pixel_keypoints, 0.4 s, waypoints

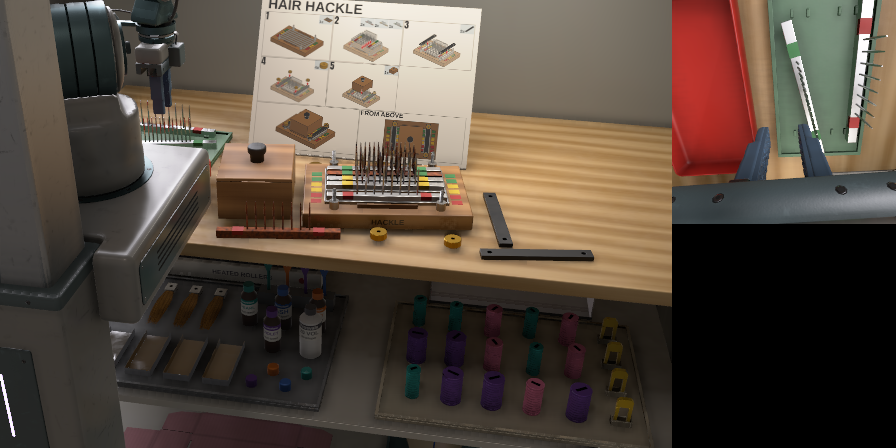R -318 -220 1598, -2 88 48, 14 -48 87, 28. Base. Camera 716, 2 -87 -49

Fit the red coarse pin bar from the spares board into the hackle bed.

R308190554308287553317276552 B500500500
